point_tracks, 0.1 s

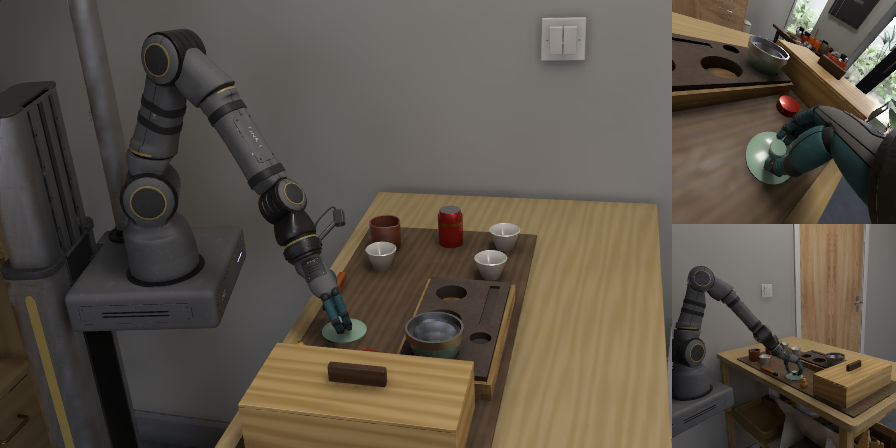R 10 155 1402, 37 82 43, 16 40 -90, 31, tips 13 18 105, 18 61 105, 4 62 105. Base. Camera 767, -8 -90 -42
0: (313.2, 259.0, 1.350)
1: (338.7, 309.7, 1.425)
2: (344.0, 325.3, 1.379)
3: (0.013, 0.018, 0.105)
4: (0.018, 0.061, 0.105)
5: (0.004, 0.062, 0.105)
base: (0.000, 0.000, 0.000)

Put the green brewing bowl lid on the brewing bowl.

0: (313.3, 259.0, 1.350)
1: (339.2, 311.1, 1.421)
2: (343.5, 323.8, 1.383)
3: (0.013, 0.023, 0.105)
4: (0.018, 0.056, 0.105)
5: (0.004, 0.057, 0.105)
